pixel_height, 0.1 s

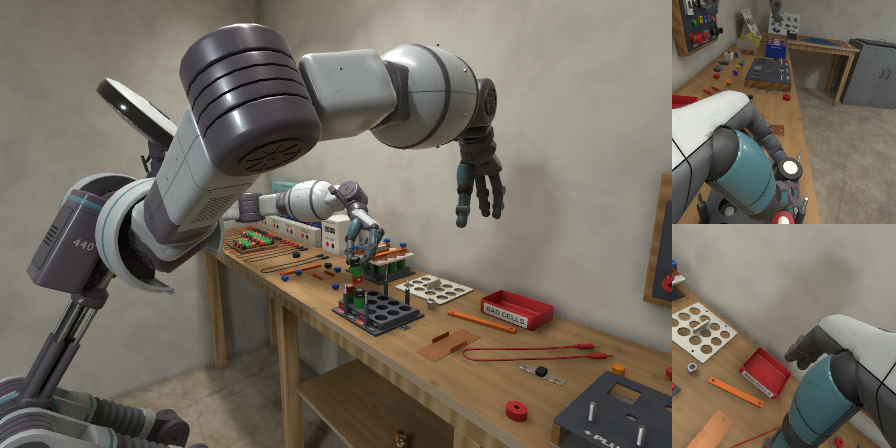R 304 152 787, 0 100 0, 70 0 72, 119, tips 21 -14 152, 30 130 154, 6 130 155. L 48 307 979, -36 77 -53, -77 8 63, 10, tips 22 -39 152, 23 -83 154, 9 -56 79. Base. Camera 464, -1 20 98, 100 3 0

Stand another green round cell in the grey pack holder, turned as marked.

R476214312500500500500 L370264155499499499490t504468487i506534487m500500500
